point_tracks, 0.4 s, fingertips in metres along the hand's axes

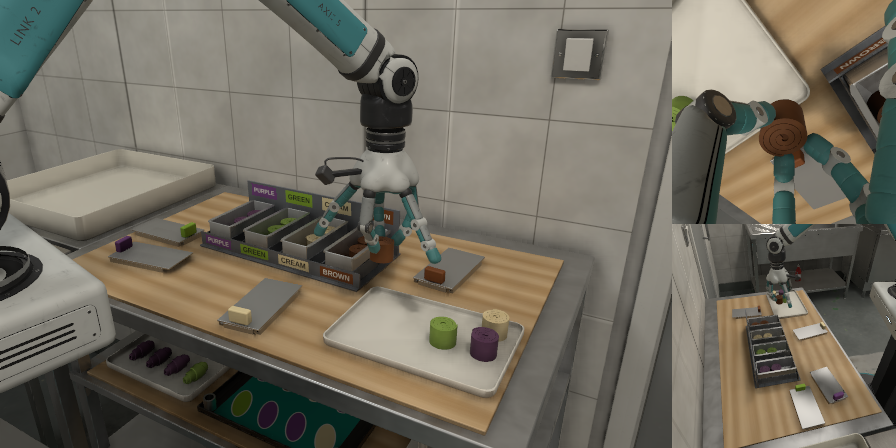R 75 24 887, 0 93 36, 54 -31 79, 33, tips 0 -25 146, 100 -32 140, 14 20 146, -14 20 146, -104 -34 137. Base. Camera 492, -2 -92 -39
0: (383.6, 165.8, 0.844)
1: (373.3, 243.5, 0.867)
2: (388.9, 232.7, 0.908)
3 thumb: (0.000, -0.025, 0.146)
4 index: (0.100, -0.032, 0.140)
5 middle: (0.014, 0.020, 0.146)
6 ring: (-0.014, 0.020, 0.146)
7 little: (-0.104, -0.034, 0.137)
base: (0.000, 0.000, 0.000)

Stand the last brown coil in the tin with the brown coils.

0: (360.1, 151.9, 0.933)
1: (347.4, 222.2, 0.944)
2: (358.2, 219.3, 0.975)
3 thumb: (0.000, -0.020, 0.144)
4 index: (0.094, -0.031, 0.143)
5 middle: (0.013, 0.016, 0.145)
6 ring: (-0.012, 0.016, 0.145)
7 little: (-0.101, -0.033, 0.139)
